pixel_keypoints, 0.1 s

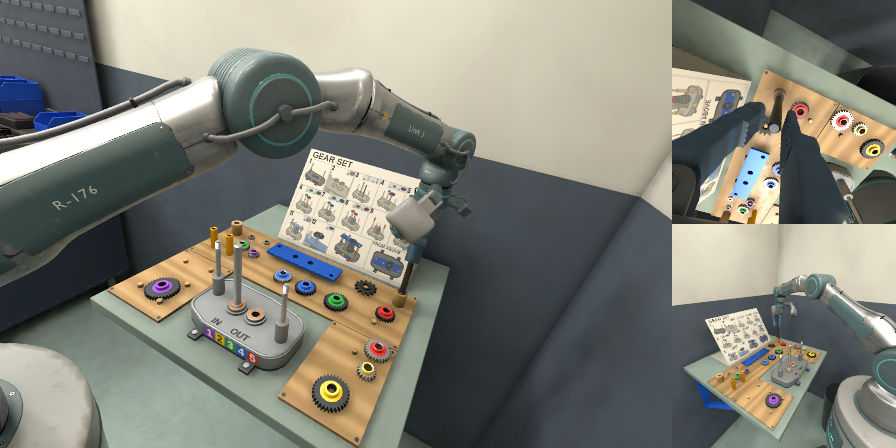R 175 73 699, -15 88 45, -32 39 -86, 25. Base. Camera 503, 16 -88 -45

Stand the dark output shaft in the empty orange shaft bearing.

R590478505
